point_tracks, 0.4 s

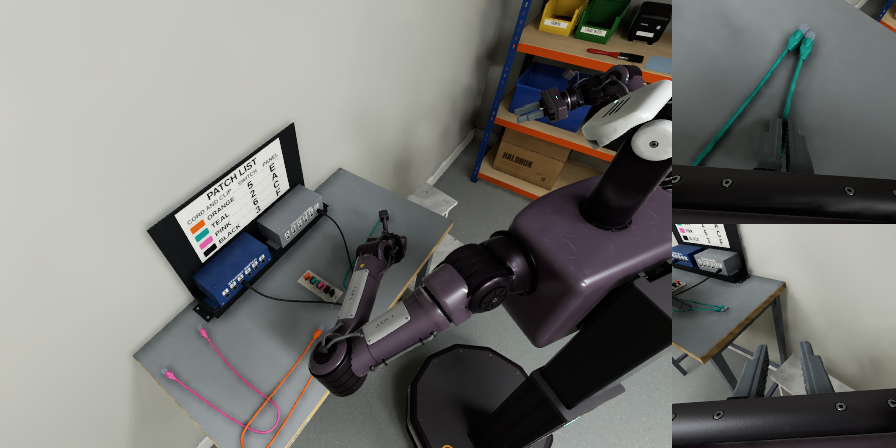R 593 -350 1207, -89 23 39, 8 -76 64, 30. L 149 57 1174, 5 -3 100, 100 -4 -5, 4. Base. Camera 965, -6 -64 -76
0: (560.9, 101.1, 1.160)
1: (520.8, 119.0, 1.191)
2: (517.2, 110.0, 1.223)
10: (386.0, 244.6, 1.054)
11: (386.5, 241.0, 1.173)
12: (378.8, 241.3, 1.174)
base: (0.000, 0.000, 0.000)

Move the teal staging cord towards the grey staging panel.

0: (560.8, 101.1, 1.161)
1: (520.8, 119.0, 1.192)
2: (517.1, 110.0, 1.224)
10: (394.4, 234.1, 1.074)
11: (386.0, 232.0, 1.195)
12: (380.1, 233.6, 1.192)
